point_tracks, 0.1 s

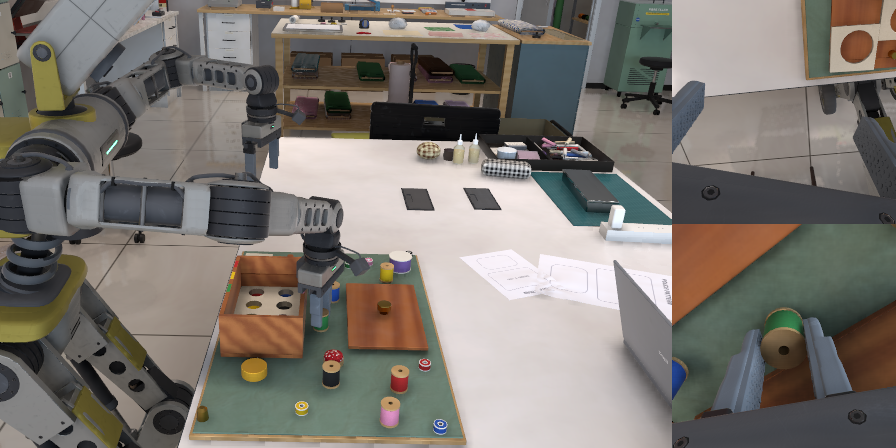R -29 174 1207, -3 91 41, -38 37 -85, 29. L -169 -123 1463, -3 91 41, -33 37 -87, 110. Base. Camera 693, 3 -91 -41
0: (320.9, 258.3, 1.158)
1: (324.8, 308.0, 1.227)
2: (314.6, 320.6, 1.186)
10: (261.1, 119.1, 1.414)
11: (249.5, 178.7, 1.406)
12: (273.5, 161.7, 1.519)
base: (0.000, 0.000, 0.000)

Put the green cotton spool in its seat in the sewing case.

0: (320.9, 253.5, 1.153)
1: (324.3, 304.3, 1.221)
2: (315.3, 315.3, 1.184)
